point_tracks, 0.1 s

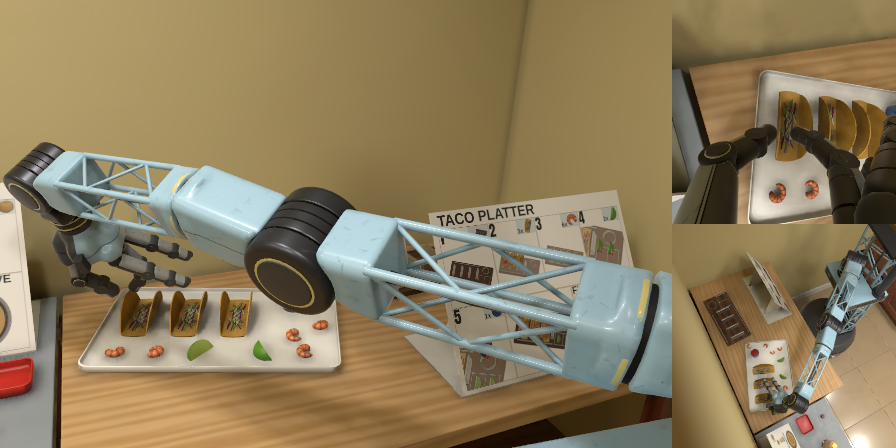R -397 113 1093, 15 66 74, 98 -20 -3, 17, tips 0 -21 176, 30 125 157, 0 19 178, -30 122 159. Camera 1461, 4 -93 -37
0: (91.1, 243.0, 1.005)
1: (111.2, 285.9, 1.094)
2: (130.4, 282.0, 1.093)
3: (0.000, -0.021, 0.176)
4: (0.030, 0.125, 0.157)
5: (0.000, 0.019, 0.178)
6: (-0.030, 0.122, 0.159)

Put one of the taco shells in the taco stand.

0: (90.9, 246.2, 1.005)
1: (111.4, 287.0, 1.097)
2: (130.5, 283.1, 1.096)
3: (0.000, -0.022, 0.176)
4: (0.030, 0.124, 0.158)
6: (-0.030, 0.126, 0.156)
